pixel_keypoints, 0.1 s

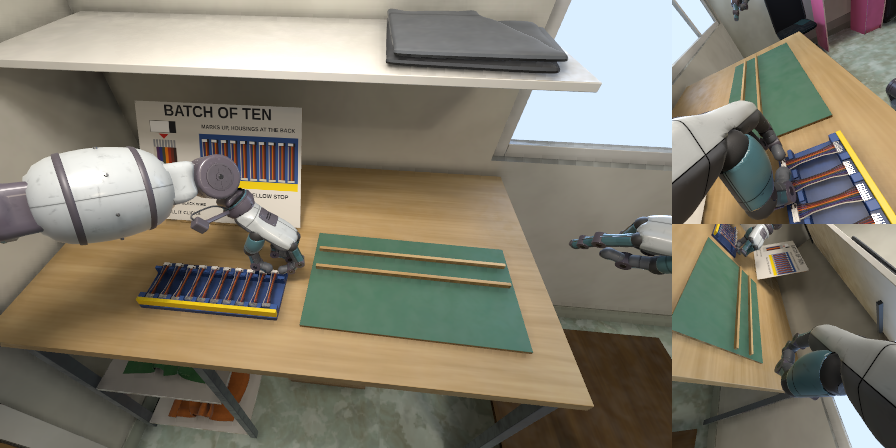R 534 64 602, 9 34 94, -80 -54 27, 0, tips 45 96 117, 41 136 150, 8 50 80. L -134 107 734, -8 79 61, -100 -6 -6, 3, tips 24 -40 134, 27 -72 135, 9 -56 78. Base. Head 0 46. Camera 630, 0 -70 -72

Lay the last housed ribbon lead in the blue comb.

R842522499t500500501i500501499m500500500 L438507500436569500443569500t499498500i500502499m500500500 B500500500
